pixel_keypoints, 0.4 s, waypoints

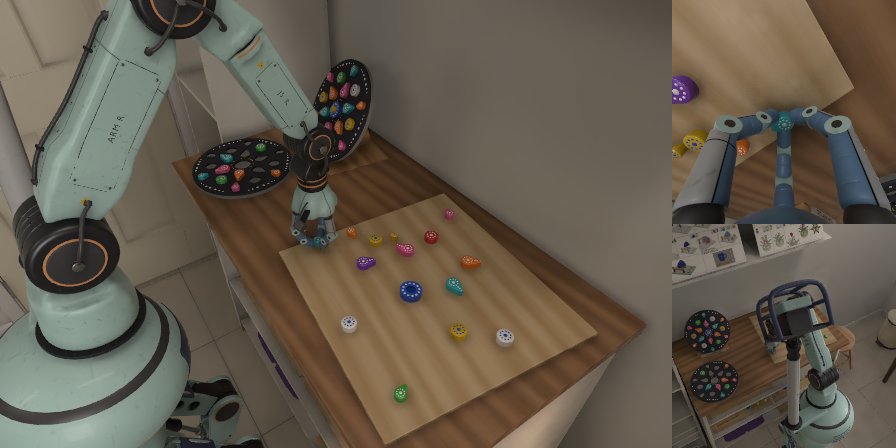R -40 33 1013, 4 75 66, -70 -44 55, 15, tips 0 -15 146, 14 8 146, -14 8 146. Base. Camera 721, -5 -75 -66

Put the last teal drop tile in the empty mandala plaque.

R475444490483513494477506487t500519489i477486484m523486484 B500500500
